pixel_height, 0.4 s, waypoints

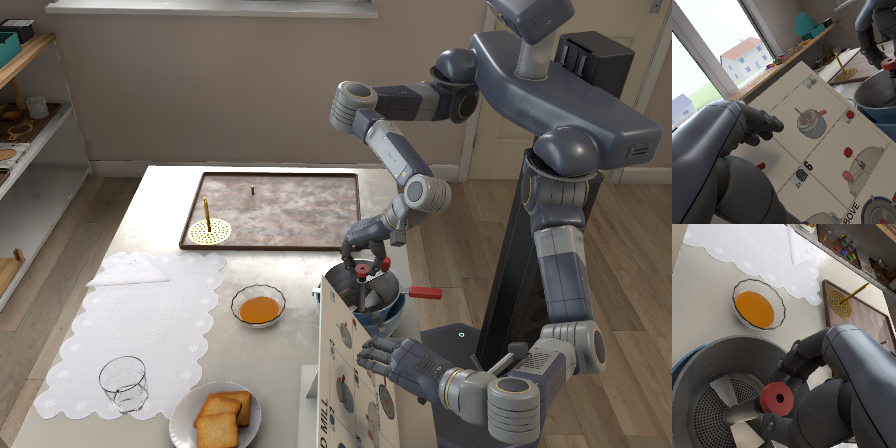R 71 812 914, 0 100 0, -94 1 33, 24, tips 15 26 124, 24 66 125, 6 66 125, -10 43 56, -22 42 51. L 116 771 610, -29 87 41, 70 48 -52, 96, tips 15 12 123, 21 -106 124, 4 -106 125, -13 -107 122, -28 -104 102. Base. Camera 992, 1 61 80, 100 -2 0

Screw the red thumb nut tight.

R362267180500473500509t500495500i500504500m500504500r500499500l500500500 L397371221 B500500500
